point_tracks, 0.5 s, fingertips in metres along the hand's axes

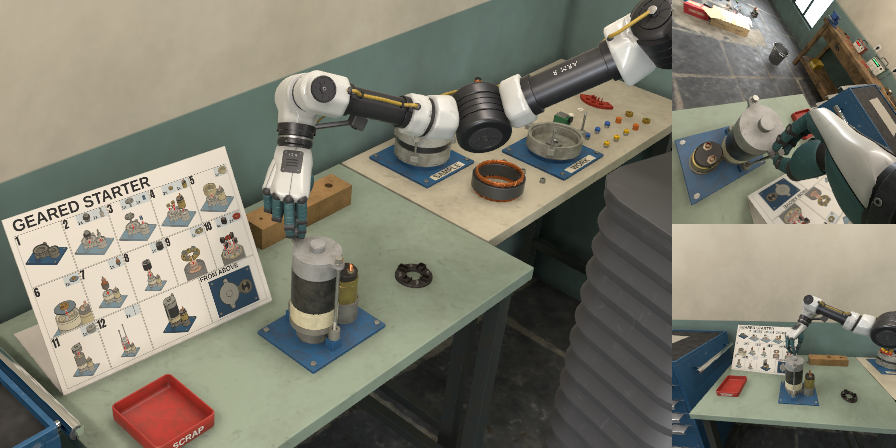R -67 6 1604, -5 83 55, -11 55 -83, 4, tips 15 37 124, 25 55 126, 7 57 126, -10 40 66, -22 39 60. Base. Camera 1107, 5 -83 -56
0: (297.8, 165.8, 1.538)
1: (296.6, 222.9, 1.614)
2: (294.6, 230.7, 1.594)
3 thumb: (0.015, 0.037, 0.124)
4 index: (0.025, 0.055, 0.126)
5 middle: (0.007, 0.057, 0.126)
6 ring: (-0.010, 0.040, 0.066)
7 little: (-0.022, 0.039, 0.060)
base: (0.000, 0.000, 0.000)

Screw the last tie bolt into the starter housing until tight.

0: (299.0, 166.7, 1.538)
1: (302.0, 225.8, 1.610)
2: (292.0, 229.1, 1.600)
3 thumb: (0.017, 0.056, 0.118)
4 index: (0.022, 0.046, 0.122)
5 middle: (0.006, 0.046, 0.121)
6 ring: (-0.009, 0.040, 0.060)
7 little: (-0.020, 0.039, 0.055)
